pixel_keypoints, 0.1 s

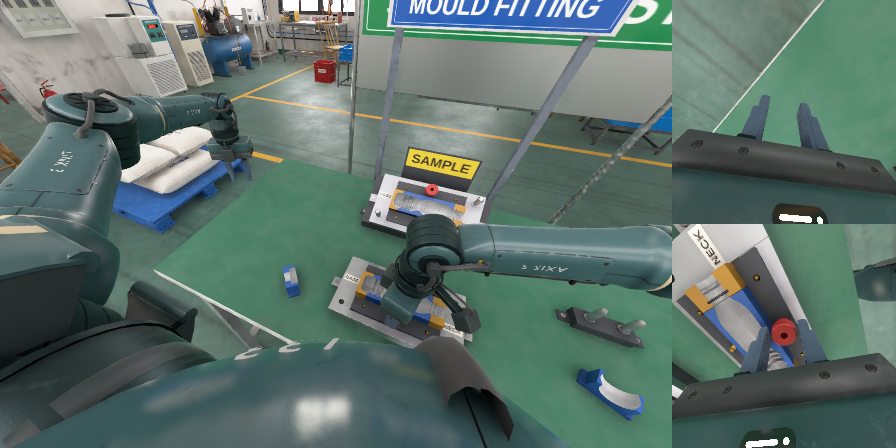R 118 172 434, -2 70 71, -63 55 -55, 36. L -301 -152 713, 0 69 73, 99 -8 7, 37. Base. Head 24 46. Camera 496, 0 -70 -72

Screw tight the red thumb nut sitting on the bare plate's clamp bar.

R576582500559610508559652490 L392373500 B500500500
